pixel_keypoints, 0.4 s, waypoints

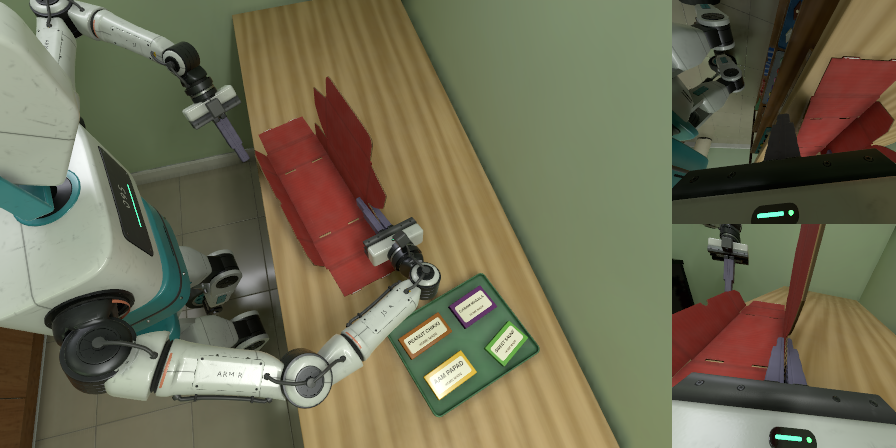R 67 -54 885, -44 -66 61, 89 -43 17, 2. L -245 -180 940, 40 75 53, 77 -59 24, 0. Base. Camera 1685, -3 -42 -91

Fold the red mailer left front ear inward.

R551515499524468500529465498 L399347524427401523419410521 B500500500
